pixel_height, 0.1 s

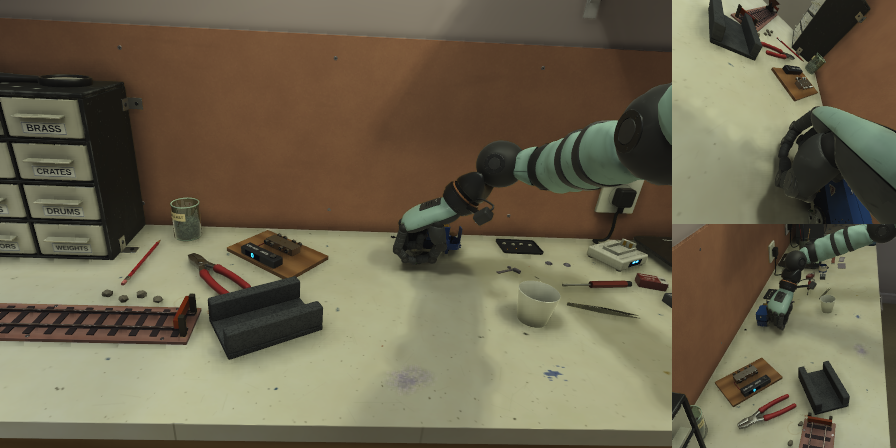R 169 399 709, 2 100 7, -97 0 24, 0, tips 15 40 108, 21 51 110, 5 44 66, -12 41 58, -27 37 54. Camera 414, 2 42 91, 100 -5 0

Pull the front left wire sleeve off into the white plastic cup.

R416256028500500500501t501507496i500493496m500500497r500500499l500501498
